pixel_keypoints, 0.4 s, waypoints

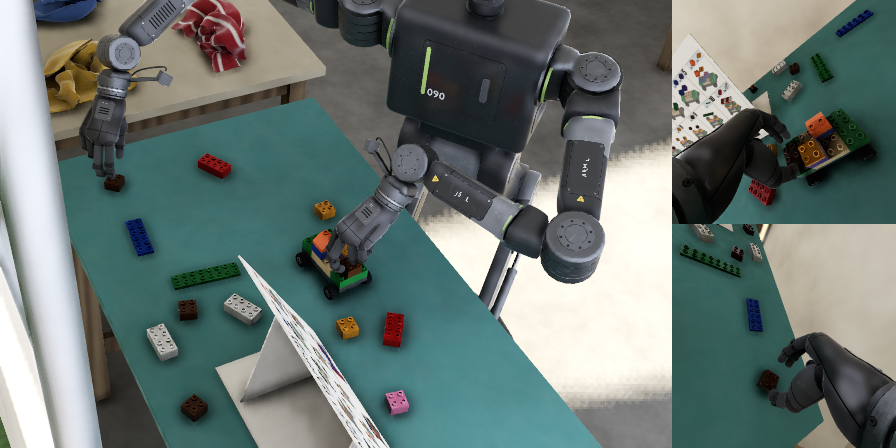R -449 -123 1928, -8 72 69, -21 67 -71, 45, tips 15 16 124, 24 76 125, 6 76 125, -10 40 66, -22 39 60. L 28 62 1757, -8 72 69, 82 -34 46, 40, tips 15 -19 124, 24 -74 125, 6 -75 125, -10 -41 60, -22 -40 54. Base. Camera 1341, 8 -72 -69

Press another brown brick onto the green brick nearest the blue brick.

R272337501283394499272421502t500501500i500501500m500501500r500500500l500500500 L522501465531565466500581467t500502500i500498500m500498500r500501505l501501505
